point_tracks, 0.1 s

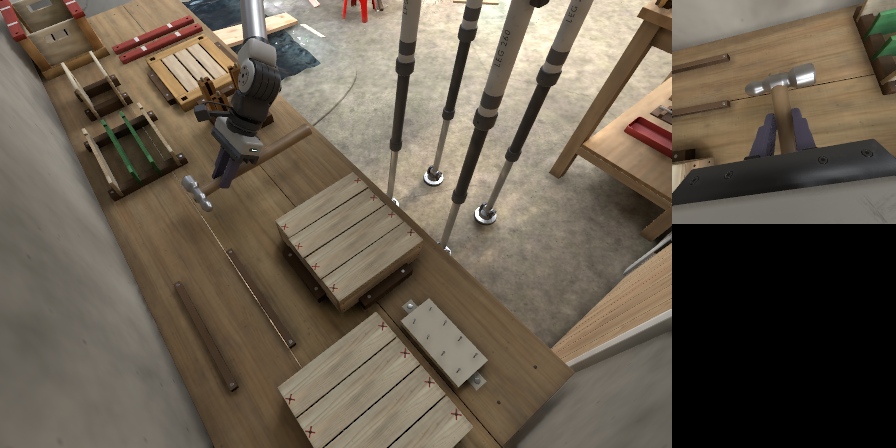R -247 -99 810, -46 77 44, -63 -63 46, 23. Base. Camera 686, -7 -54 -84
0: (239.9, 128.4, 0.758)
1: (225.7, 183.2, 0.801)
2: (216.0, 171.8, 0.820)
base: (0.000, 0.000, 0.000)

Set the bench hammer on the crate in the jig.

0: (235.7, 116.2, 0.731)
1: (218.1, 170.3, 0.779)
2: (213.5, 164.9, 0.788)
